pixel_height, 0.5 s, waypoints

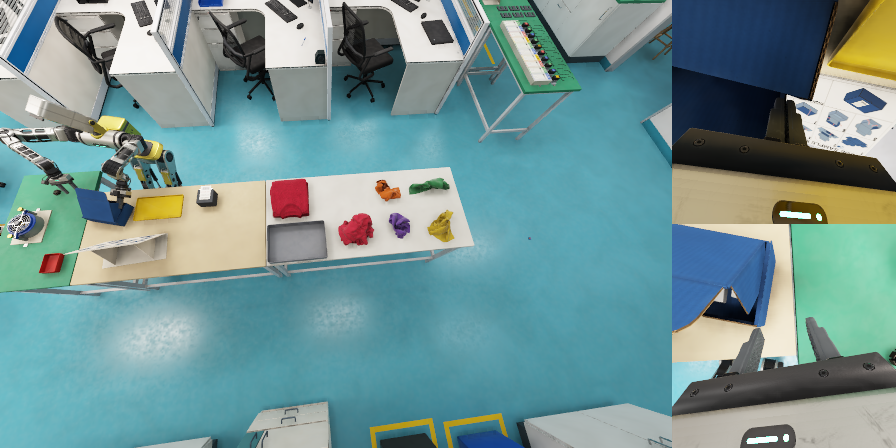R -1774 1511 764, 4 91 -42, -97 -6 -24, 56. L -1493 1585 684, -13 38 -92, 99 2 -13, 2. Base. Camera 1682, 3 94 34, 100 -4 0

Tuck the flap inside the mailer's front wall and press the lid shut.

R065186251524437515500 L118206097500500500498 B500500500
